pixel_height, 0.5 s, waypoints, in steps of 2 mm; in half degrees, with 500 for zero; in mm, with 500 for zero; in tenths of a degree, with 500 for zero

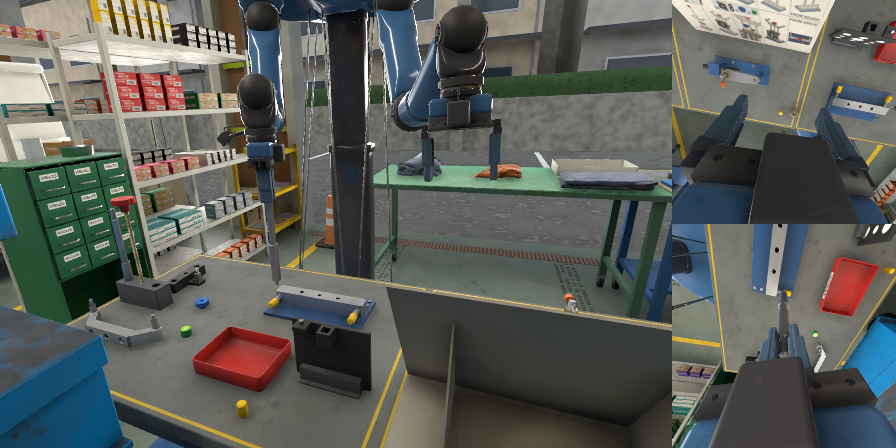R -165 191 806, 0 100 1, -2 1 -100, 15. L 206 121 613, 1 99 -13, -92 6 39, 94. Base. Camera 1231, -1 31 95, 100 4 0

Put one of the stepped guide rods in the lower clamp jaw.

R305195519499399500485 L459172555 B500500500
